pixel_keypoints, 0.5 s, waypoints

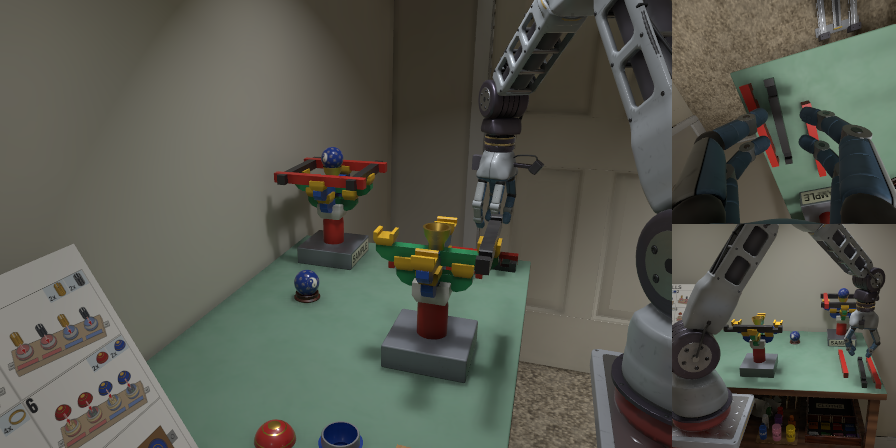R 334 -9 1159, 1 95 31, -57 26 -78, 35, tips 18 -25 146, 18 26 146, -18 25 147, -18 -25 146. Base. Camera 1263, -2 -95 -32

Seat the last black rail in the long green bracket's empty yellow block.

R658449530655523529651534531t500500500i500500500m500501500r500500500 B500500500
